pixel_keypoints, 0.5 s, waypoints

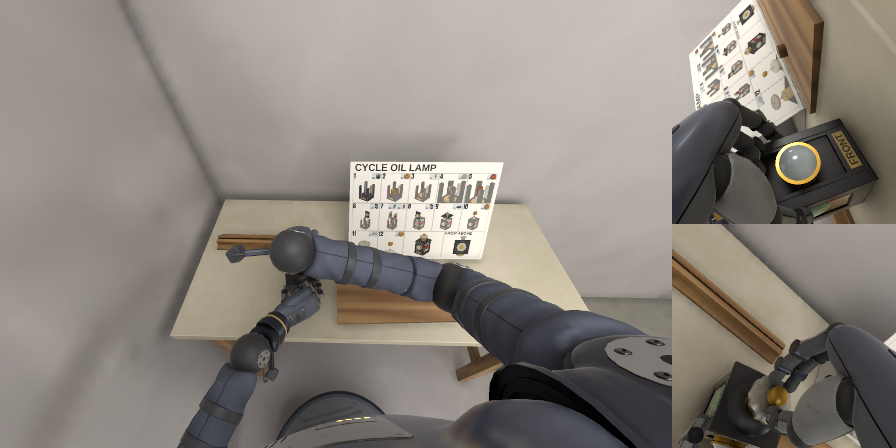R -96 87 638, 0 63 78, -8 -77 63, 19, tips 13 30 124, 25 63 126, 6 64 125, -10 41 58, -22 40 52. L -90 167 683, -17 -39 90, -98 15 -12, 44, tips 14 -7 124, 14 -88 126, 6 -45 63, -10 -43 56, -22 -41 51. Camera 709, 0 -63 -78

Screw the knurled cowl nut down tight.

R454507502467560502456541501t502499500i499501500m501500500r500501505l501499506 L468642501456595502474590499t502479498i503522499m500500500r500500500l500500500
